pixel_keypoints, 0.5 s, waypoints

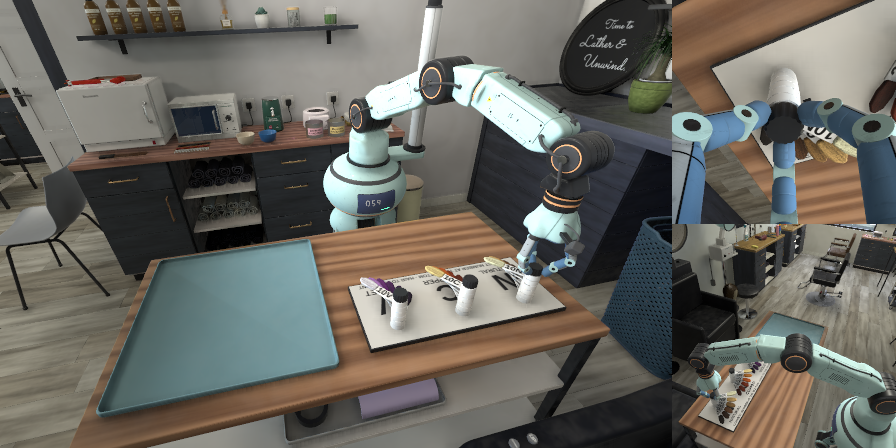R 432 92 686, 4 84 54, -78 -31 55, 23, tips 0 -20 146, 17 10 146, -17 10 146. Base. Camera 567, -3 -85 -53

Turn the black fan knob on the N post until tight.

R715490499705566503690556496t500510495i487494494m512491493 B500500500
